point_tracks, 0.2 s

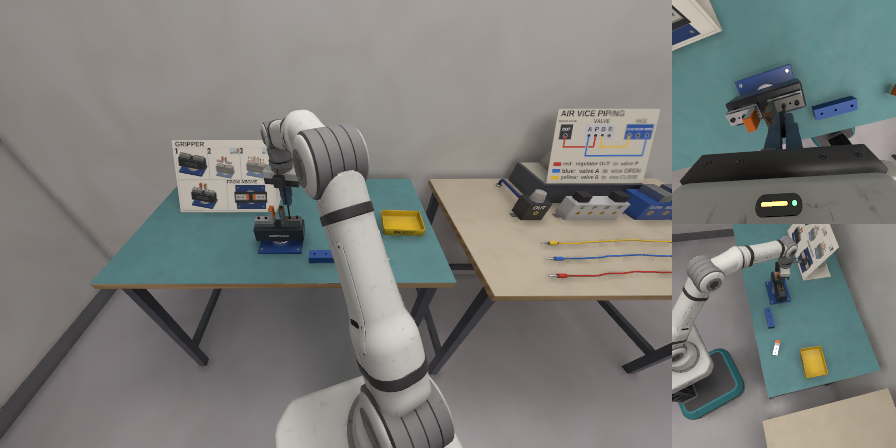R -162 -77 811, 0 75 66, 98 13 -15, 4. Base. Head -17 41. Camera 669, 0 -75 -66
0: (281.1, 167.6, 0.732)
1: (282.9, 199.6, 0.812)
2: (289.8, 200.5, 0.809)
base: (0.000, 0.000, 0.000)
head: (-0.290, 0.722)

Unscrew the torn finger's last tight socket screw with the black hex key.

0: (281.5, 167.8, 0.731)
1: (284.6, 199.1, 0.815)
2: (288.7, 201.4, 0.805)
head: (-0.290, 0.721)
